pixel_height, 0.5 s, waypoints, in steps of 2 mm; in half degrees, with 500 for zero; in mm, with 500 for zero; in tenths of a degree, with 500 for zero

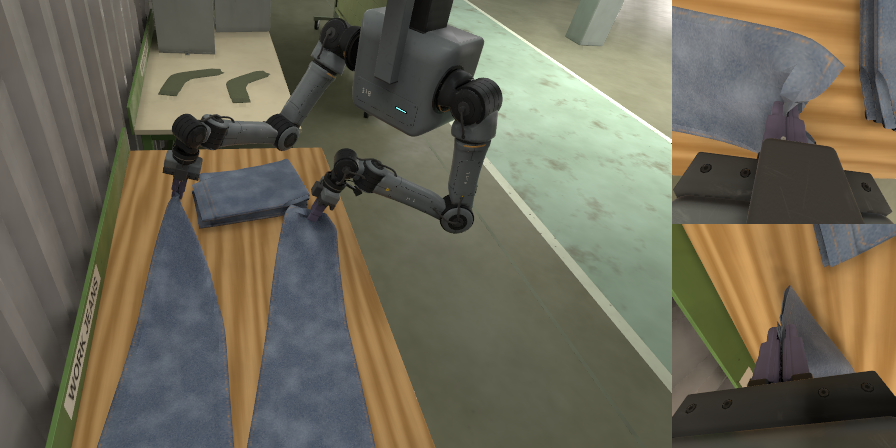R -360 828 1067, -24 97 -3, 96 24 11, 7. L 33 891 1095, -37 93 -4, -11 0 99, 5. Base. Camera 1810, 7 64 77, 99 -12 0

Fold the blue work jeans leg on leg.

R177191491500500500498 L312215459500500500495 B415396502
